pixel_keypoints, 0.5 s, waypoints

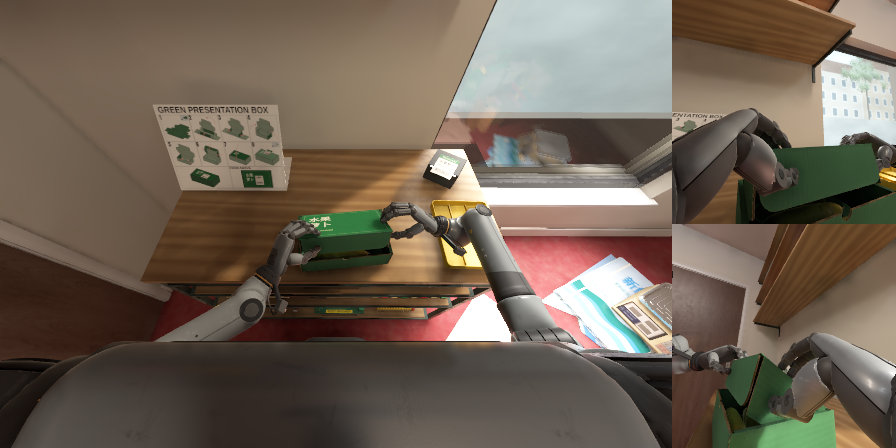R 155 9 659, -91 33 24, -41 -83 -38, 39, tips 17 20 123, 26 76 125, 6 74 125, -15 73 121. L -57 45 607, 75 -18 64, 8 98 17, 28, tips 18 -25 123, 25 -67 124, 6 -71 124, -16 -85 121. Base. Head 0 58. Camera 1490, 0 -53 -85

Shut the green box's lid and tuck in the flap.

R592482501554517503547489498t500495500i500501500m500502499r500504500 L443557518480540530478520522t500499500i500502501m500505500r500502500 E501500
